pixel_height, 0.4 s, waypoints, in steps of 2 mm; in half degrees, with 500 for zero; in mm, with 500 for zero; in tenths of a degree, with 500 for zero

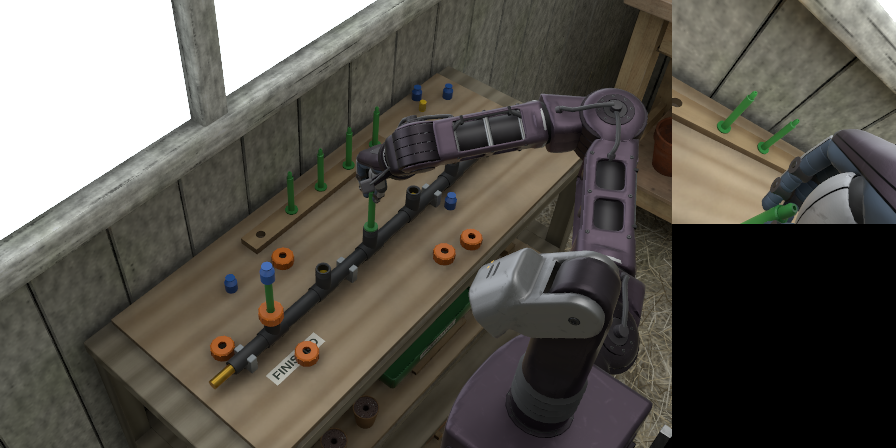R 65 912 897, 3 100 2, -48 0 88, 4, tips 12 30 104, 20 47 105, 5 46 105, -8 34 51, -18 34 46. Base. Camera 1960, 0 74 67, 100 -1 0

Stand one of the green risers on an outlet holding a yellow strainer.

R372193524500500500511t500494500i500506500m501507500r500500501l500500501
